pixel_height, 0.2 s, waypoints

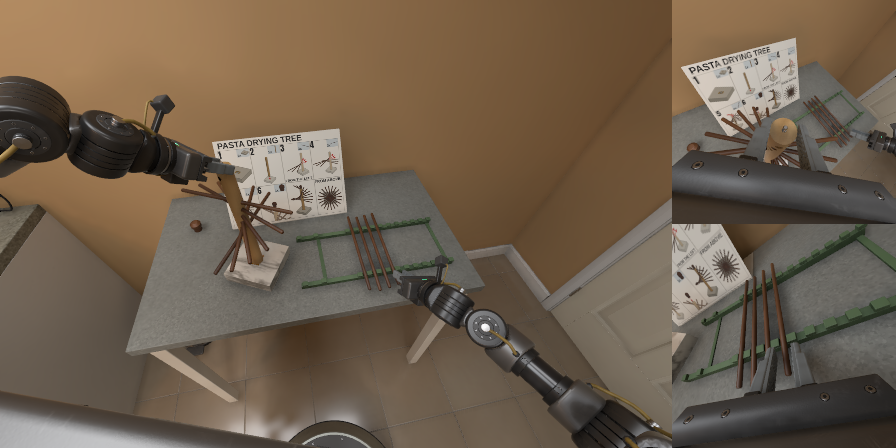R 193 702 428, -33 57 75, 94 29 19, 21. L -246 354 484, 42 64 64, 84 0 -55, 35. Base. Head 8 48. Camera 745, 0 74 67, 100 0 0

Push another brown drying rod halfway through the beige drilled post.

R398276030500500500500 L220165392500500500466 B500500500
